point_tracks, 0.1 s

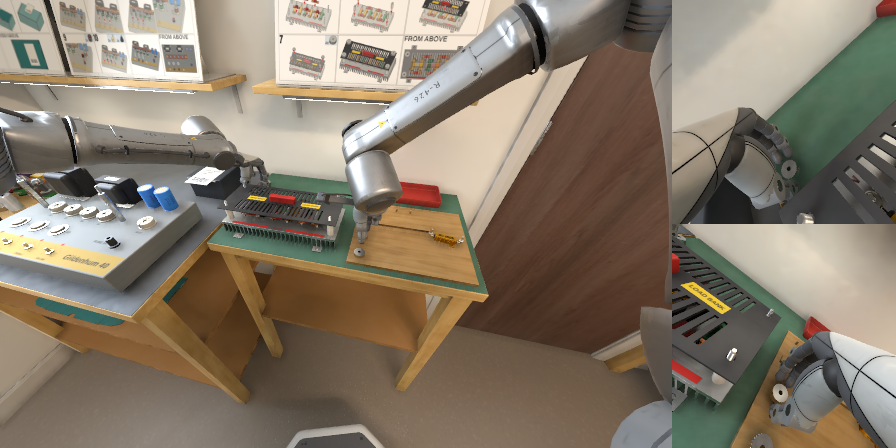R 68 20 571, 0 76 66, 23 -64 74, 32, tips 15 27 134, 26 75 135, 7 75 135, -11 43 71. L -260 -116 742, 0 76 65, -39 60 -70, 32, tips 15 -27 134, 26 -75 136, 7 -75 135, -11 -43 71. Base. Head -5 41. Camera 420, 0 -76 -65
0: (366.2, 190.9, 0.493)
1: (360.2, 237.8, 0.552)
2: (363.1, 224.3, 0.591)
3: (0.015, 0.027, 0.134)
4: (0.026, 0.075, 0.135)
5: (0.007, 0.075, 0.135)
6: (-0.011, 0.043, 0.071)
10: (247.4, 153.2, 0.663)
11: (251.4, 192.0, 0.723)
12: (261.5, 184.3, 0.760)
13: (0.015, -0.027, 0.134)
14: (0.026, -0.075, 0.136)
15: (0.007, -0.075, 0.135)
16: (-0.011, -0.043, 0.071)
base: (0.000, 0.000, 0.000)
head: (-0.082, 0.708)

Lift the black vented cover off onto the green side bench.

0: (368.0, 176.3, 0.469)
1: (361.5, 226.9, 0.529)
2: (364.4, 213.6, 0.567)
6: (-0.011, 0.043, 0.070)
10: (243.5, 137.9, 0.633)
11: (248.0, 179.7, 0.693)
12: (258.6, 172.3, 0.729)
13: (0.015, -0.026, 0.134)
